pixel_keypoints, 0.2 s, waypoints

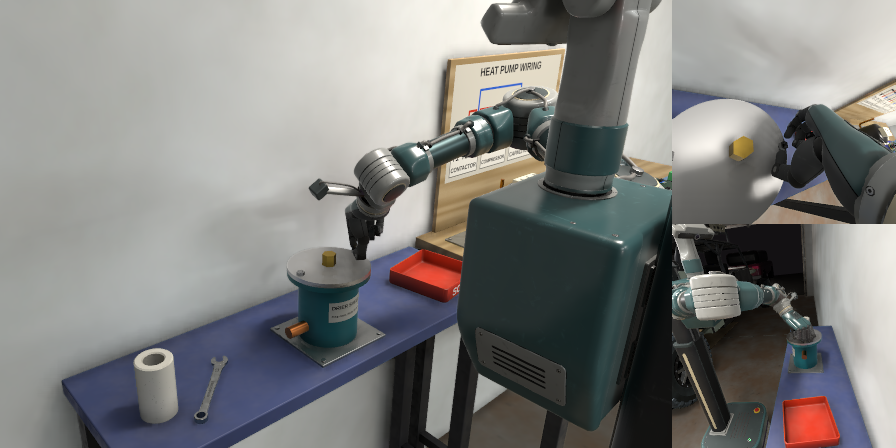R 38 58 1127, -2 91 41, -15 -41 90, 11, tips 18 29 107, 18 65 108, 6 43 73, -10 40 66, -21 39 60. Camera 1407, 2 -93 -38

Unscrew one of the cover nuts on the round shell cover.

R521457500520548502517539498t500504500i501495500m500500500r500500500l500500500
